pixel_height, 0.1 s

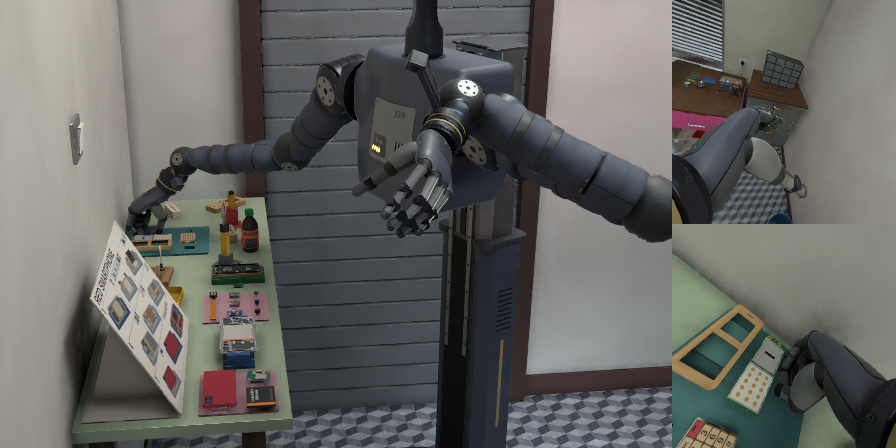R -484 870 2223, -1 100 0, -99 -1 -16, 0, tips 17 37 106, 19 55 107, 6 44 72, -10 40 64, -21 39 58. L 49 407 1167, -78 56 -27, -32 2 95, 96, tips 15 12 123, 21 -106 124, 4 -106 125, -13 -107 122, -28 -104 102. Base. Camera 872, 0 35 94, 100 0 0

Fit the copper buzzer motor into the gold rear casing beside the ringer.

R146237003500500500500t500502499i500497499m500500498r500501498l501501499 L374201465 B500500500
